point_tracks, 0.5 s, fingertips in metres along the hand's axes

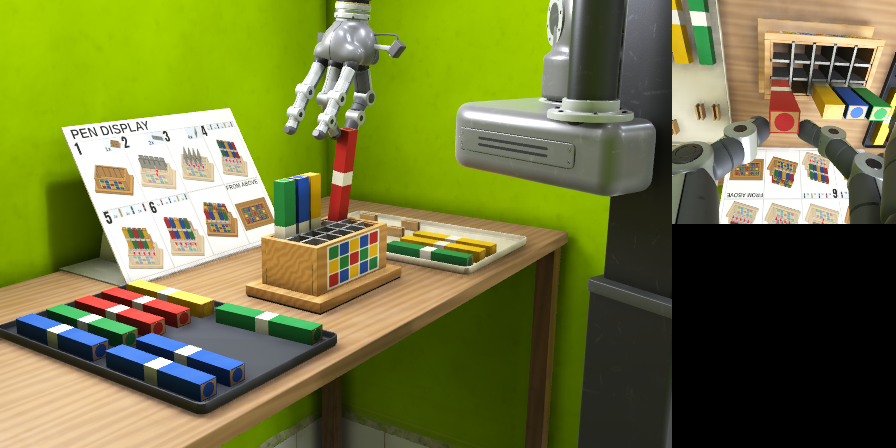R 12 -170 1376, -8 97 24, -58 15 -80, 24, tips 0 -25 176, 30 108 170, 0 22 178, -30 105 171. Base. Camera 433, 0 -97 -24
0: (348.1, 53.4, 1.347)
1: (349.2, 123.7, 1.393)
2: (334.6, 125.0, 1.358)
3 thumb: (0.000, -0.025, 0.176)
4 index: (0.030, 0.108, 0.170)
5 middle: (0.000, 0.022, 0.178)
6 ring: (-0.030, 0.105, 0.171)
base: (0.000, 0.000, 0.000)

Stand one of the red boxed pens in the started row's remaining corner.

0: (338.9, 78.1, 1.366)
1: (337.8, 146.9, 1.406)
2: (328.4, 148.1, 1.384)
3 thumb: (0.000, -0.020, 0.175)
4 index: (0.030, 0.113, 0.166)
5 middle: (0.000, 0.018, 0.177)
